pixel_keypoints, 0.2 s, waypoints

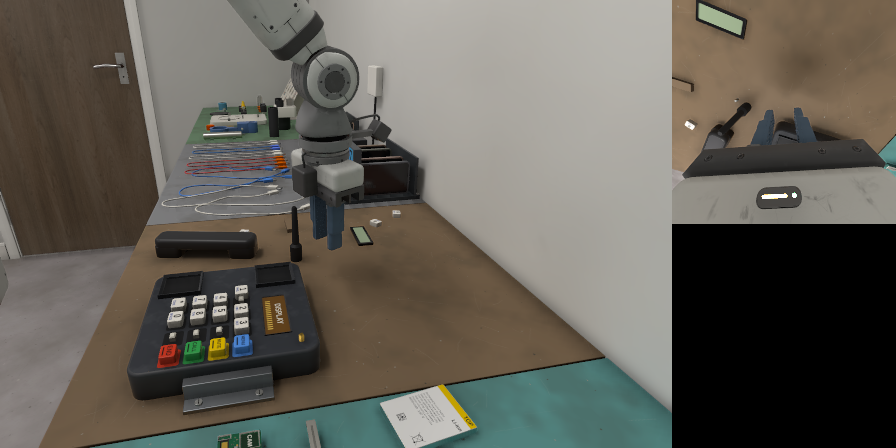R -13 17 623, 0 88 47, 58 38 -72, 28. Base. Camera 339, 0 -92 -40

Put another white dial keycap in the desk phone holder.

R517389568505489562528505573 B500500500
